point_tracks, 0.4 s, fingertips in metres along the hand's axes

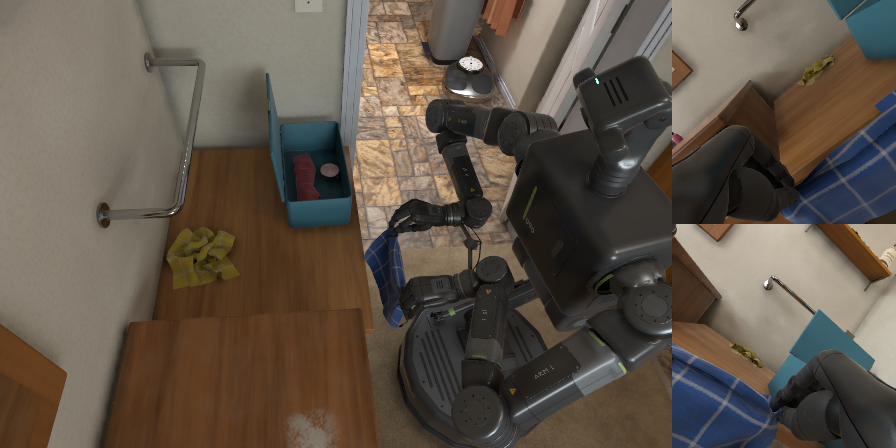R 161 20 1205, -75 42 50, -66 -43 -62, 0, tips 9 47 123, 21 51 126, 4 52 127, -12 47 122, -28 49 109. L 172 190 1075, -41 56 72, 91 21 35, 0, tips 14 -39 125, 17 -53 126, 2 -48 126, -13 -47 121, -28 -49 109. Base. Camera 1021, 3 -60 -80
0: (432.1, 211.0, 1.144)
1: (396.2, 231.8, 1.211)
2: (392.0, 228.8, 1.198)
3 thumb: (0.009, 0.047, 0.123)
4 index: (0.021, 0.051, 0.126)
5 middle: (0.004, 0.052, 0.127)
6 ring: (-0.012, 0.047, 0.122)
7 little: (-0.028, 0.049, 0.109)
10: (433.7, 277.8, 0.989)
11: (409.2, 301.9, 1.078)
12: (402.1, 300.6, 1.071)
13 thumb: (0.014, -0.039, 0.125)
14 index: (0.017, -0.053, 0.126)
15 middle: (0.002, -0.048, 0.126)
16 ring: (-0.013, -0.047, 0.121)
17 little: (-0.028, -0.049, 0.109)
base: (0.000, 0.000, 0.000)

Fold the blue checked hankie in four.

0: (432.1, 210.9, 1.144)
1: (396.3, 231.8, 1.211)
2: (392.0, 228.7, 1.198)
3 thumb: (0.018, 0.070, 0.112)
4 index: (0.020, 0.036, 0.119)
5 middle: (0.005, 0.041, 0.121)
6 ring: (-0.012, 0.048, 0.122)
7 little: (-0.027, 0.049, 0.109)
10: (433.6, 277.8, 0.989)
11: (409.2, 301.9, 1.078)
12: (402.1, 300.7, 1.071)
13 thumb: (0.018, -0.067, 0.112)
14 index: (0.019, -0.037, 0.119)
15 middle: (0.004, -0.040, 0.121)
